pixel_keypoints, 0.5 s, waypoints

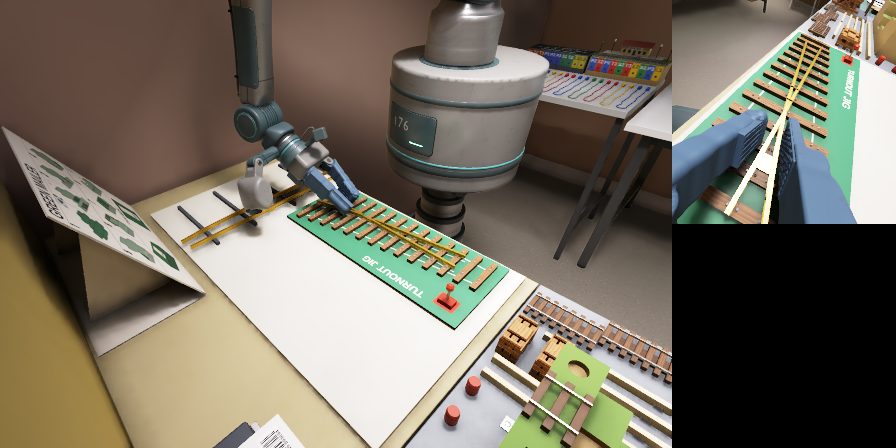R 21 -37 725, 71 70 -4, -54 51 -68, 18. Base. Camera 1126, -2 -80 -60

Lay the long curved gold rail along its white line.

R463396485510453480502464487 B500500500
